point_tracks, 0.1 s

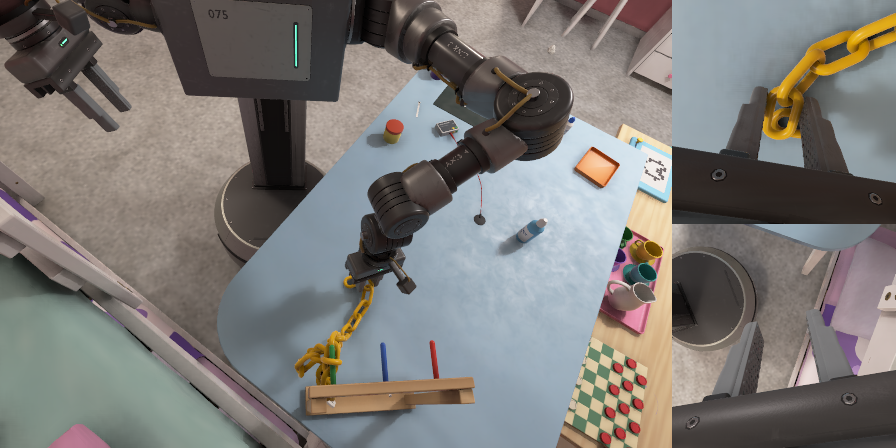R -337 -169 539, 29 56 78, -8 82 -56, 36. L 71 133 796, -9 58 81, -92 26 -29, 28. Base. Camera 793, 9 -45 -89
0: (39.0, 35.9, 0.446)
1: (121.0, 100.6, 0.555)
2: (105.2, 124.5, 0.523)
10: (376.2, 254.9, 0.699)
11: (356.9, 285.5, 0.789)
12: (375.9, 279.0, 0.803)
base: (0.000, 0.000, 0.000)

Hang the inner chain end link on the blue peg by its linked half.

0: (38.7, 35.7, 0.446)
1: (120.8, 100.4, 0.555)
2: (105.0, 124.4, 0.523)
10: (375.4, 247.8, 0.688)
11: (361.4, 275.2, 0.786)
12: (369.7, 272.8, 0.791)
